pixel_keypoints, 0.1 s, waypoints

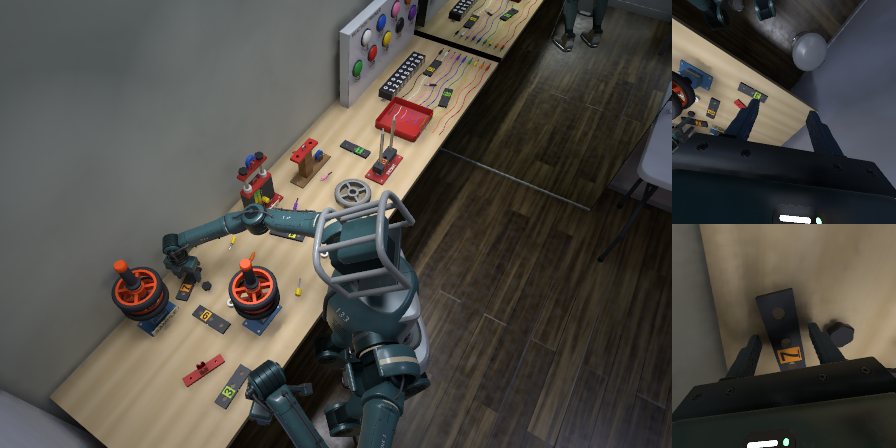R -543 196 1712, 2 61 80, 98 16 -15, 66. L -164 430 1103, -12 56 82, -19 80 -57, 66. Base. Camera 1521, -1 -59 -81

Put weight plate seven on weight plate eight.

R345554505344576505365582505 L430748501425796501435741501 B500500500
